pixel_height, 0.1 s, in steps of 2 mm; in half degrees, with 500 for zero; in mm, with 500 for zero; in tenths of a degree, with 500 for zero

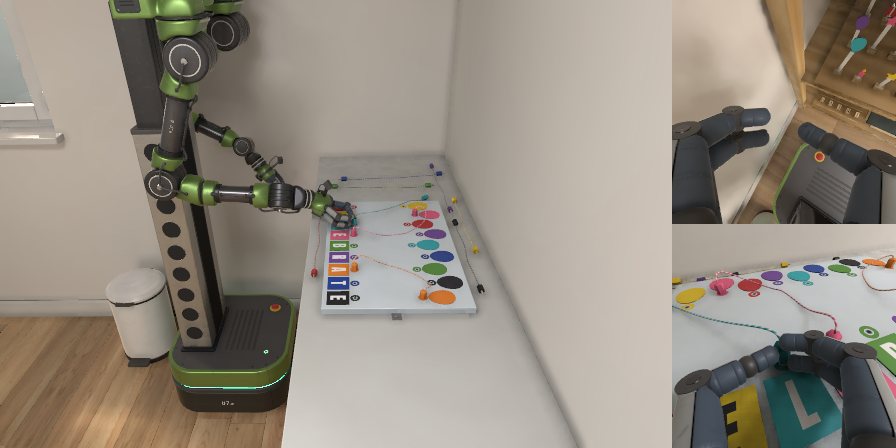R 37 730 1304, 88 34 -34, -34 -6 -94, 3, tips 0 -13 129, 12 4 131, -12 10 130. L -237 846 1789, 47 78 41, 38 24 -89, 25, tips 0 22 129, 12 -20 130, -12 -21 130. Base. Camera 1629, -1 50 87, 100 3 0

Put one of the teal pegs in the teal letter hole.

R352220446500500501497t500502499i500496498m500498499 L282187392500500500501t500500500m500500500 B500500500
